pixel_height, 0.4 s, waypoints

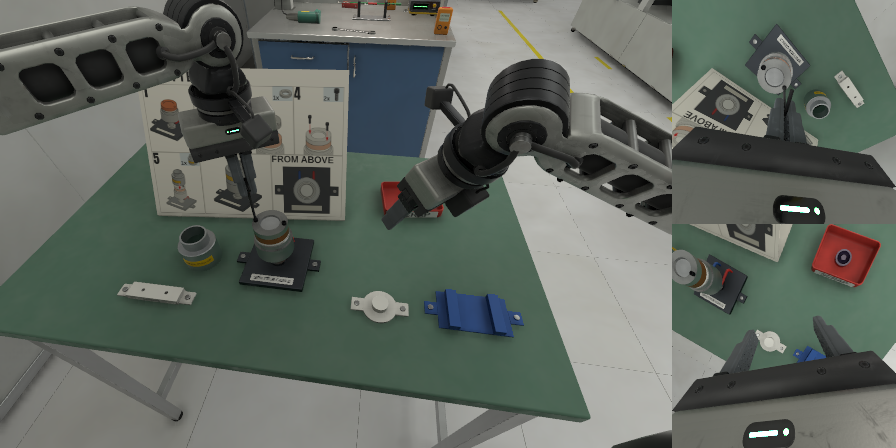R 113 315 325, -23 91 36, 83 -1 55, 78. L -136 303 363, -1 100 2, -91 0 -41, 3. Base. Head -12 47. Camera 496, 0 73 68, 100 0 0

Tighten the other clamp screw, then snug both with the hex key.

R412207181 L245185193500610500497 B500500500
